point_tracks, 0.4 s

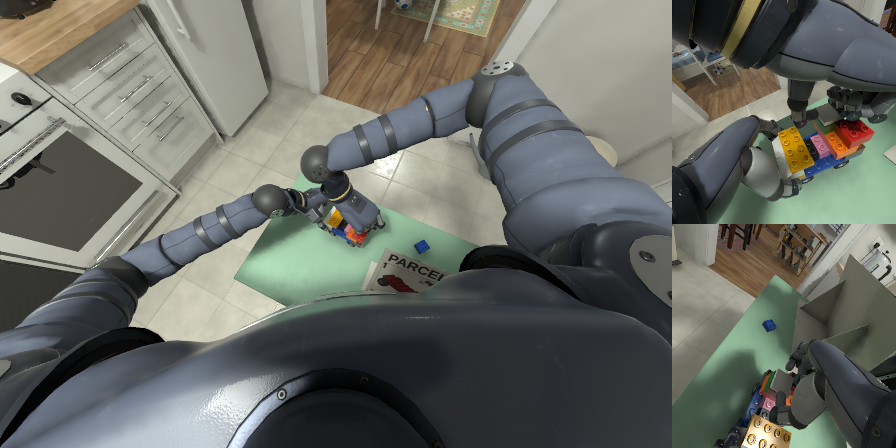R 68 -7 603, 2 36 93, 85 49 -21, 21, tips 17 22 106, 17 72 108, 6 44 69, -10 41 61, -21 40 55. L -11 -20 656, 32 54 78, -53 78 -33, 58, tips 15 -11 124, 23 -84 125, 6 -84 125, -10 -42 56, -22 -41 51. Base. Head -13 67. Camera 654, 0 -39 -92
0: (364.7, 200.1, 0.491)
1: (353.8, 216.6, 0.608)
2: (366.9, 224.0, 0.599)
3: (0.017, 0.022, 0.106)
4: (0.017, 0.072, 0.108)
5: (0.006, 0.044, 0.069)
6: (-0.010, 0.041, 0.061)
7: (-0.021, 0.040, 0.055)
10: (315.3, 189.3, 0.562)
11: (323.8, 226.8, 0.643)
12: (338.2, 206.2, 0.669)
13: (0.015, -0.011, 0.124)
14: (0.023, -0.084, 0.125)
15: (0.006, -0.084, 0.125)
16: (-0.010, -0.042, 0.056)
17: (-0.022, -0.041, 0.051)
base: (0.000, 0.000, 0.000)
head: (-0.218, 1.175)

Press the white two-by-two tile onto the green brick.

0: (366.4, 197.2, 0.484)
1: (355.1, 216.3, 0.598)
2: (365.8, 222.3, 0.592)
3: (0.017, 0.026, 0.105)
4: (0.017, 0.068, 0.107)
5: (0.006, 0.044, 0.074)
6: (-0.010, 0.041, 0.065)
7: (-0.022, 0.040, 0.058)
10: (315.4, 189.3, 0.562)
11: (325.1, 224.8, 0.645)
12: (336.9, 208.0, 0.666)
13: (0.017, -0.031, 0.122)
14: (0.023, -0.073, 0.125)
15: (0.006, -0.073, 0.123)
17: (-0.021, -0.041, 0.052)
